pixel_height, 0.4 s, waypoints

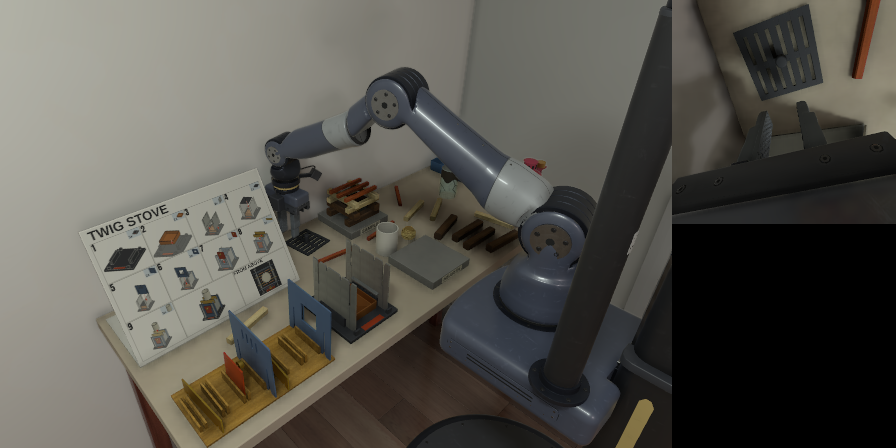R -126 685 1048, 0 100 0, 76 0 -65, 32. Base. Camera 748, 0 54 84, 100 1 0

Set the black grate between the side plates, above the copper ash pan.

R305224056500499500500
